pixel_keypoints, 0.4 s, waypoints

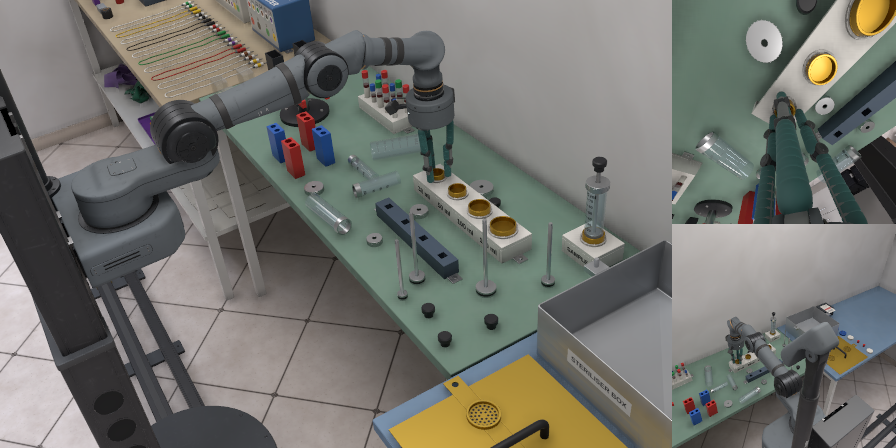R 228 -121 1772, 16 78 60, 33 53 -78, 34. Base. Camera 1069, -13 -79 -60

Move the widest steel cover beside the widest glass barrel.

R594353500593409504606432497 B500500500
